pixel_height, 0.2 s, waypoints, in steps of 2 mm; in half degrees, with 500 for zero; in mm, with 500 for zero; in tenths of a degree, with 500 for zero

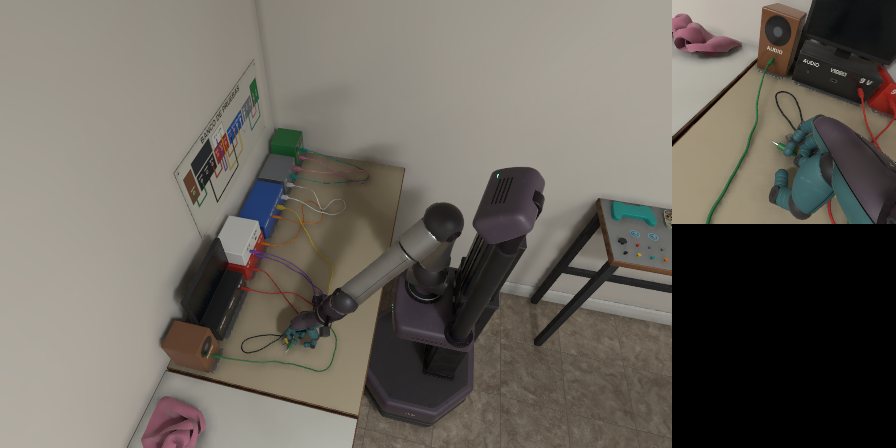R -112 1201 491, -11 93 -36, -96 -1 28, 9, tips 17 30 106, 18 64 108, 7 44 75, -10 40 66, -21 39 59. Base. Camera 1220, 0 78 63, 100 0 0

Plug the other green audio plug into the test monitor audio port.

R299340012500498499499t500500500i500500500m500500500r500500500l499500500
